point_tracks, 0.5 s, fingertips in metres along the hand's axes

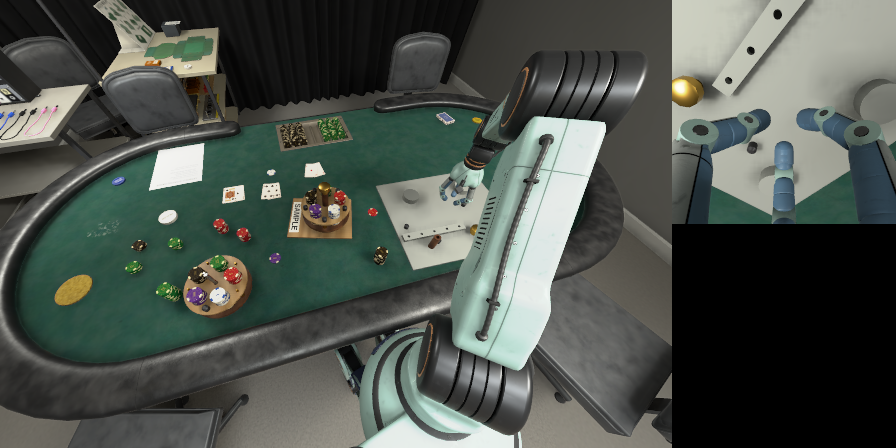R 411 -93 792, 0 57 82, -42 -75 52, 27, tips 0 -22 146, 19 10 147, -19 11 147. Base. Camera 1477, 0 -56 -83
0: (467.8, 170.6, 0.694)
1: (455.8, 201.3, 0.780)
2: (446.6, 192.1, 0.805)
3 thumb: (0.000, -0.022, 0.146)
4 index: (0.019, 0.010, 0.147)
5 middle: (-0.019, 0.011, 0.147)
base: (0.000, 0.000, 0.000)

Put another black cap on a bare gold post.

0: (488.0, 166.4, 0.738)
1: (474.3, 195.9, 0.824)
2: (465.8, 187.1, 0.849)
4 index: (0.018, 0.010, 0.147)
5 middle: (-0.018, 0.011, 0.146)
